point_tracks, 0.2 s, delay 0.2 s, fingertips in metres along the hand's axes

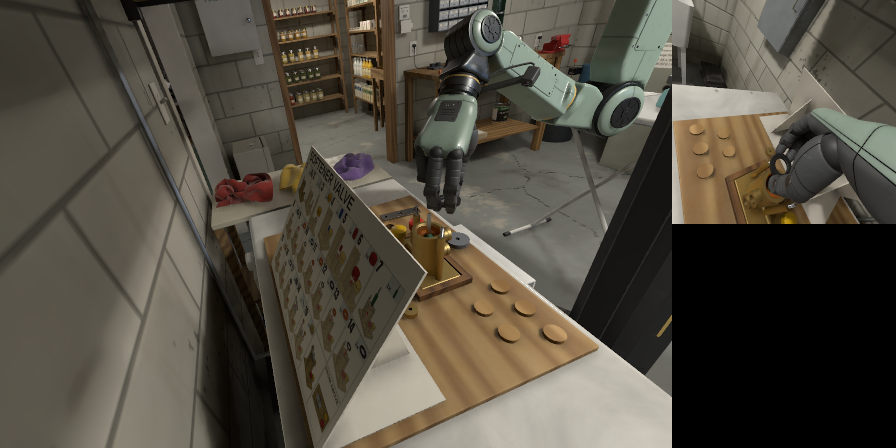R 200 -49 532, 12 84 53, -58 49 -65, 34, tips 20 30 149, 31 82 150, 8 83 150, -13 51 67. Base. Camera 476, -13 -83 -55
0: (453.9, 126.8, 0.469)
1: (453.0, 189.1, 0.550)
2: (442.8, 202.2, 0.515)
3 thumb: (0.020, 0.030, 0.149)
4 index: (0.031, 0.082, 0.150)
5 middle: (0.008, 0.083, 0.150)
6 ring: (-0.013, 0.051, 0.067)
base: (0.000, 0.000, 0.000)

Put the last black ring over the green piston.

0: (430.9, 138.7, 0.494)
1: (432.0, 197.9, 0.571)
2: (423.6, 207.4, 0.546)
3 thumb: (0.021, 0.041, 0.147)
4 index: (0.031, 0.076, 0.148)
5 middle: (0.008, 0.078, 0.149)
6 ring: (-0.013, 0.051, 0.068)
